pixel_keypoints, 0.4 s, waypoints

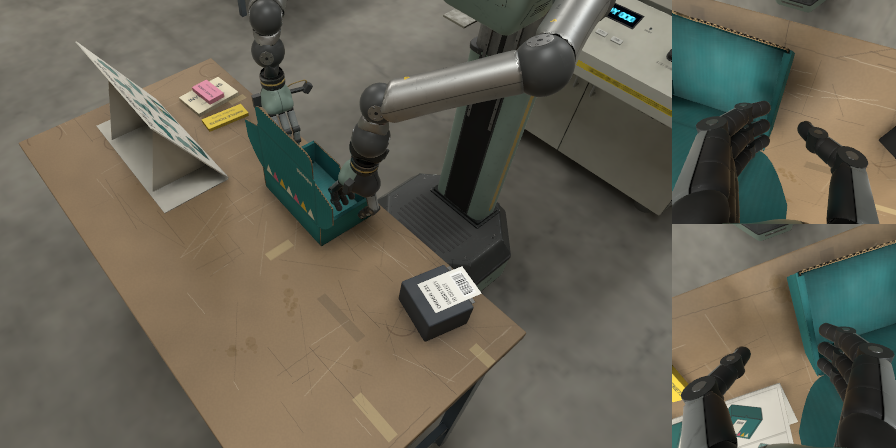R -143 -234 1374, 5 70 72, 43 63 -65, 79, tips 0 -49 145, 23 48 147, 0 48 147, -23 48 147. L 41 -41 1220, -11 54 83, 75 60 -29, 32, tips 0 25 145, 23 -24 146, 0 -24 146, -23 -24 147. Base. Camera 1053, 1 -61 -79

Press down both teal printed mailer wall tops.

R438306501437349503452382499t500500500i500500500m500500500r500500500 L525425501526484500507461502t500500500i500500500m500500500r500500500
